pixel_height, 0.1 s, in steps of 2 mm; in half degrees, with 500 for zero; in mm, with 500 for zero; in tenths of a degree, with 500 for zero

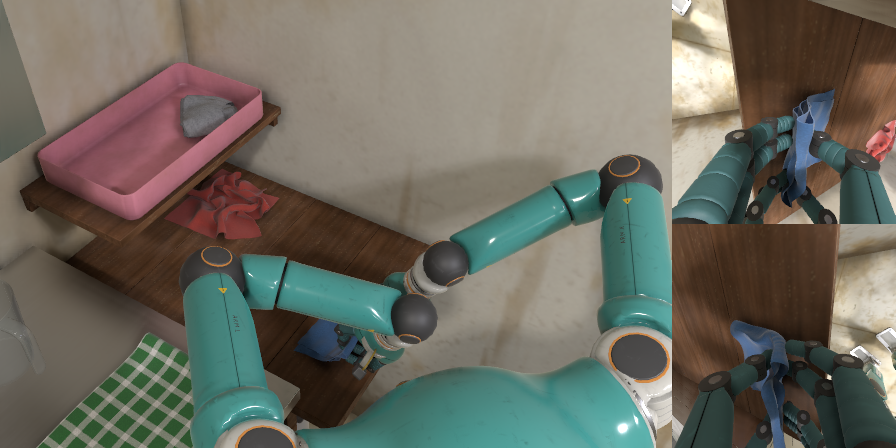R 93 986 799, -40 88 24, 76 47 -46, 2, tips 0 -15 144, 12 9 143, -12 -2 146. L 50 987 719, -33 87 36, -75 -47 46, 4, tips 0 24 144, 12 3 145, -12 3 146. Base. Camera 1848, 1 68 73, 100 -2 0

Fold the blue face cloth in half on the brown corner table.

R375316431500500500499t500499500i500507502m500509499 L353352430500500500496t500496499i500490500m500491499 B500500500
